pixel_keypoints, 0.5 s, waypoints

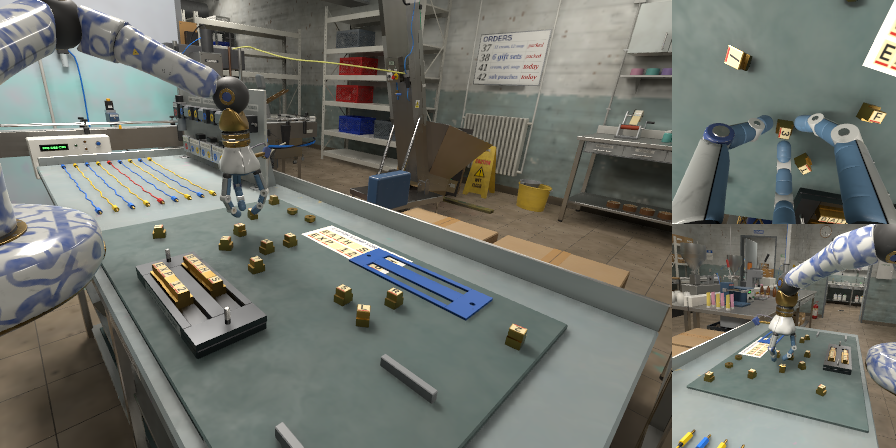R -216 -37 849, 1 92 40, 46 35 -81, 29, tips 0 -23 147, 20 11 147, -19 11 147. Base. Camera 346, 4 -93 -35

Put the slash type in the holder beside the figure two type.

R407394609416456607412467600t500500500i500500500m500500500 B500500500
